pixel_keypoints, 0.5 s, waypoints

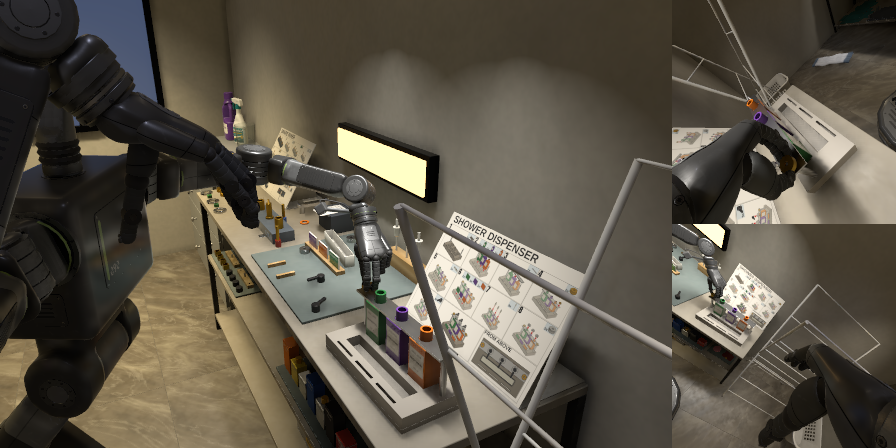R -153 -3 519, 2 93 37, 90 -18 39, 96, tips 15 -12 123, 21 106 124, 4 106 125, -13 107 122, -28 104 102. L 74 140 1203, 3 93 37, -26 -35 90, 18, tips 14 -31 124, 23 -65 125, 7 -64 125, -10 -43 56, -22 -42 51. Base. Camera 736, -2 -93 -37

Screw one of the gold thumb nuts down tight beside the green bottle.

R335320497292512498406482498t500500500 L530517499532583492526589506t500496499i500503499m500502499r500500500l500500500 B500500500
